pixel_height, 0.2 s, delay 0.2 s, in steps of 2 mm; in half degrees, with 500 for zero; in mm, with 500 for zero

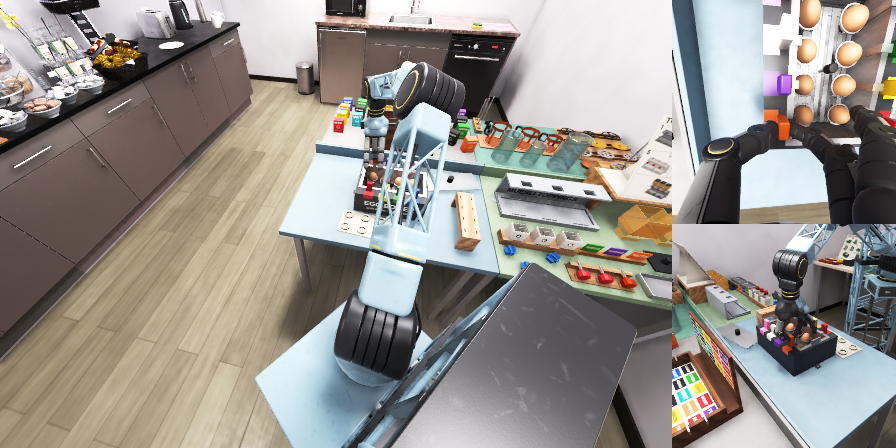R 183 663 957, 11 99 -13, -24 -10 -97, 10, tips 0 -18 176, 30 95 177, 0 15 178, -30 95 176. Camera 1583, 0 77 64, 100 0 0

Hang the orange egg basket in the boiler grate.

R375155457500500500490t500514494i500500500m500478490r500500500
